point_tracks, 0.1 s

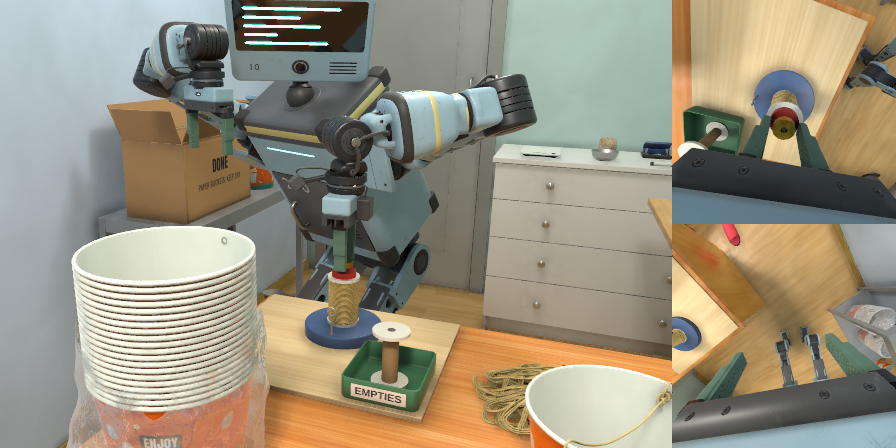R -264 -165 1267, -1 96 27, -72 -20 67, 110. L 14 62 1036, -2 96 27, 30 -26 92, 37. Base. Camera 485, 2 -96 -27
0: (207.0, 85.9, 1.234)
1: (228.0, 148.1, 1.223)
2: (192.1, 141.1, 1.310)
10: (344.9, 190.6, 1.003)
11: (348.0, 253.9, 1.062)
12: (338.4, 264.2, 1.010)
base: (0.000, 0.000, 0.000)

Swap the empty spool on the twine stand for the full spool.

0: (206.9, 86.0, 1.234)
1: (227.9, 148.2, 1.223)
2: (192.0, 141.2, 1.310)
10: (344.9, 190.5, 1.003)
11: (343.8, 256.9, 1.045)
12: (342.6, 260.7, 1.026)
